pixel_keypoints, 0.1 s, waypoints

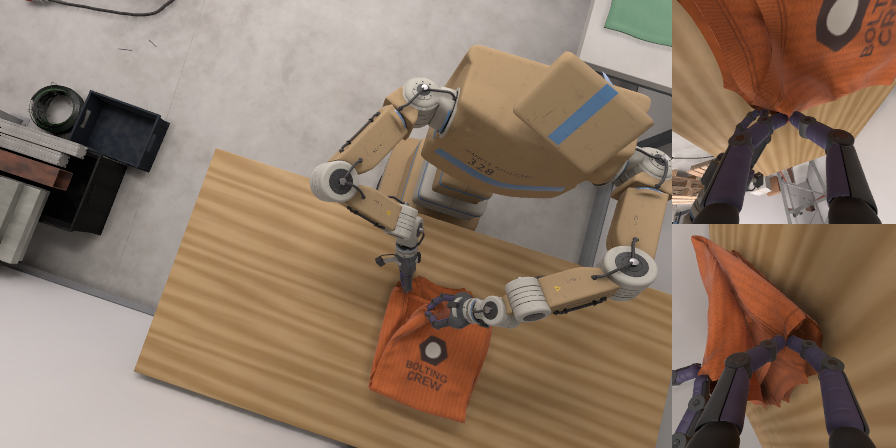R 208 190 1124, 9 78 62, -9 -61 79, 0, tips 0 -6 148, 0 10 148. L 263 236 1035, -44 17 88, -37 86 -35, 0, tips 0 14 146, 0 -3 146. Base. Camera 1216, 0 -10 -99

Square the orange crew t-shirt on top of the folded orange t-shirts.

R571551500571598497569588503t500512495i500484493 L625628500592628502594622499t500492497i500510495 B500500500
